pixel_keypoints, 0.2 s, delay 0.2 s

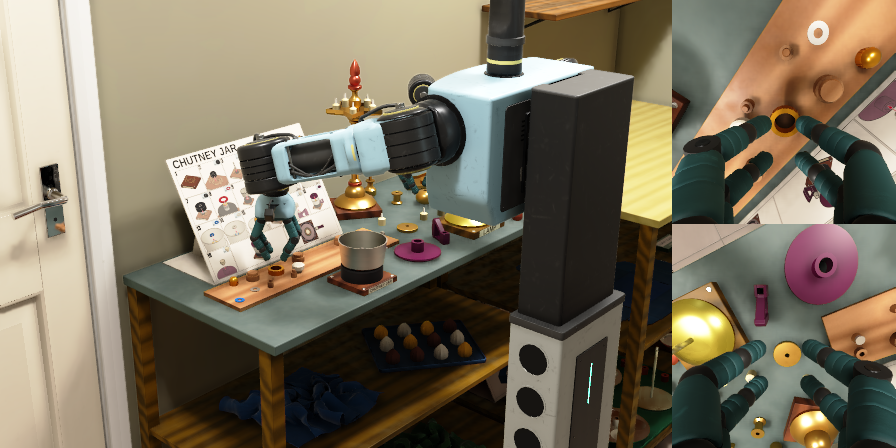R 195 -91 2320, 1 93 36, -91 15 -38, 30, tips 18 -23 131, 19 23 131, -19 23 131, -19 -23 131. L -127 58 2142, 1 93 36, -99 -3 10, 20, tips 19 18 131, 19 -18 131, -19 -18 131, -19 18 131. Base. Camera 887, -1 -93 -36

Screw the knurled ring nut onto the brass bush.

R584365500591438499574442501i500500500m500500500r500501500 L439477503429555503450557503t500500500i500500500m500500500r500500500
